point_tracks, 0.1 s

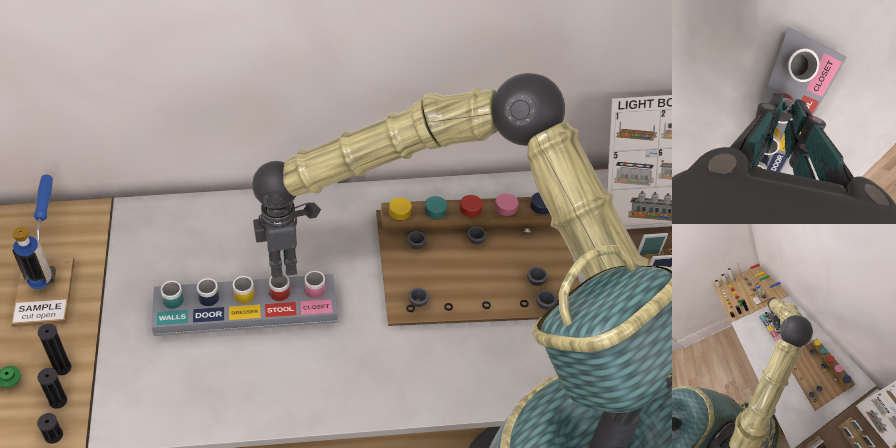R -108 81 1838, 1 67 75, 19 73 -66, 15. Base. Camera 1551, 0 -66 -75
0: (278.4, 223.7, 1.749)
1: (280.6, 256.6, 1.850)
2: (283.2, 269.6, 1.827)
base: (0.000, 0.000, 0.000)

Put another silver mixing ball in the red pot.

0: (268.2, 225.5, 1.745)
1: (271.2, 258.5, 1.845)
2: (272.2, 270.8, 1.824)
